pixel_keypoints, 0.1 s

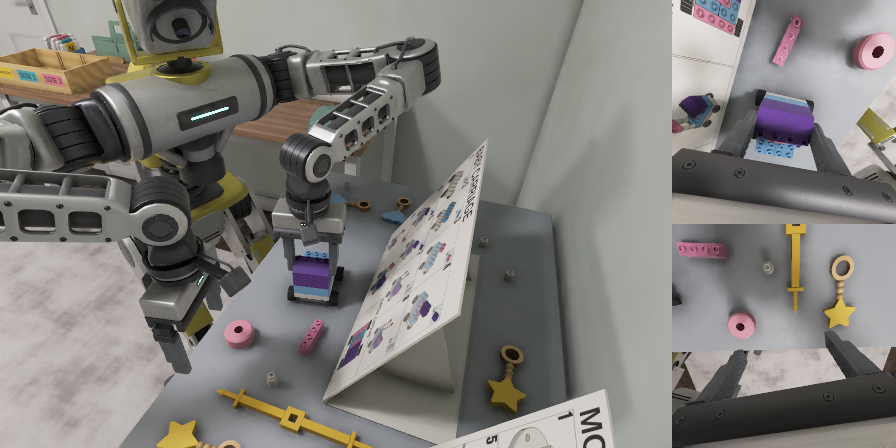R -192 152 565, 0 80 61, -16 60 -79, 98. L -42 71 704, 0 80 60, -99 -10 13, 63. Base. Camera 574, 0 -80 -61

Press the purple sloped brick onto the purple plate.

R344567499380612499344714499 L473475500456555500495562502 B500500500
